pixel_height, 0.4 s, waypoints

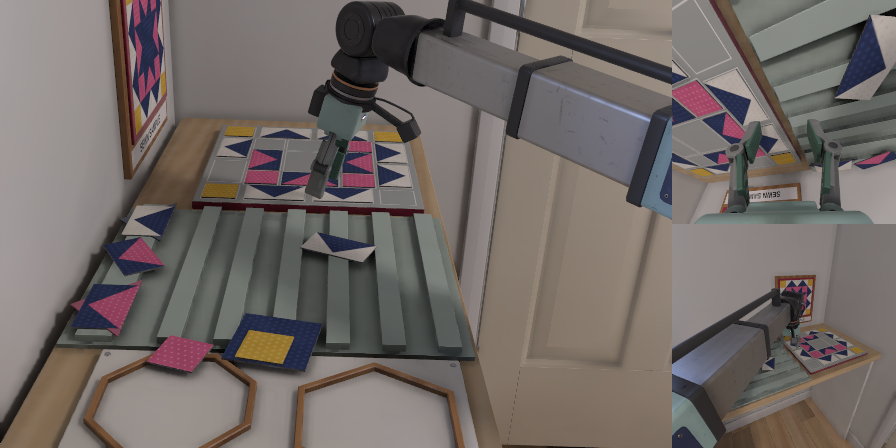R -2 444 1058, -24 96 10, -31 2 -95, 58. Base. Camera 510, 2 44 90, 100 -4 0

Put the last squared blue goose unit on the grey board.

R316221046501511500500
